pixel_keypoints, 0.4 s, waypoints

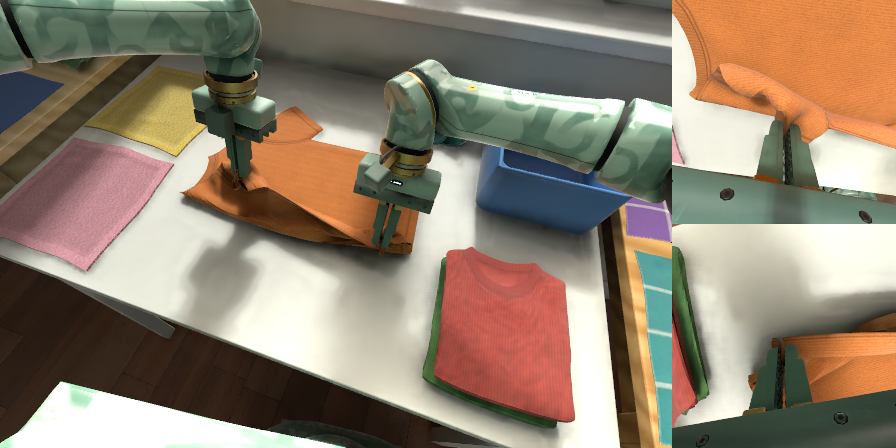R 73 21 515, -15 83 54, -94 -29 19, 5. L -157 -94 540, -11 72 69, 91 35 -21, 4. Base. Head 12 57. Camera 501, 0 -54 -84

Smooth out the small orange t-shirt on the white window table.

R568426540552539497534528500 L411317569415424540406418538
